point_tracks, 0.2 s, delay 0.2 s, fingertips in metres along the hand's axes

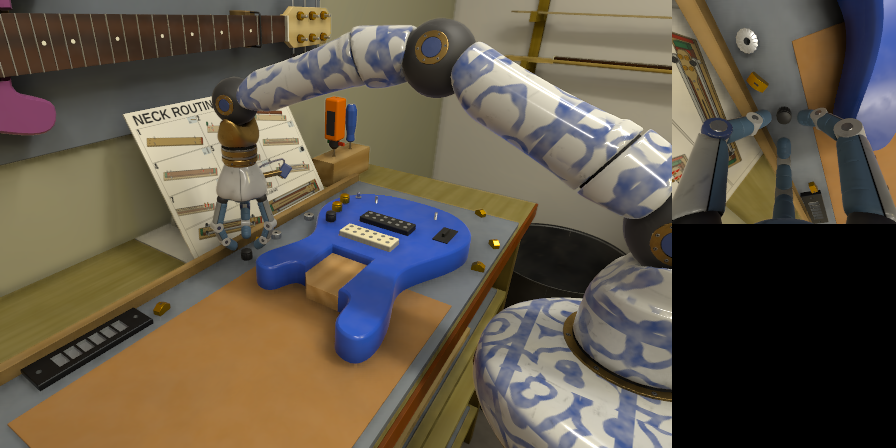R -168 27 830, -3 89 45, 15 45 -88, 35, tips 0 -25 147, 22 13 146, -22 13 147. Base. Camera 459, 3 -89 -45
0: (240.4, 176.8, 0.776)
1: (245.1, 230.6, 0.854)
2: (244.3, 244.8, 0.806)
3 thumb: (0.000, -0.025, 0.147)
4 index: (0.022, 0.013, 0.146)
5 middle: (-0.022, 0.013, 0.147)
base: (0.000, 0.000, 0.000)

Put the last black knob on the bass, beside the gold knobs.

0: (240.6, 178.8, 0.777)
1: (245.1, 232.2, 0.856)
2: (244.7, 246.5, 0.808)
4 index: (0.023, 0.013, 0.147)
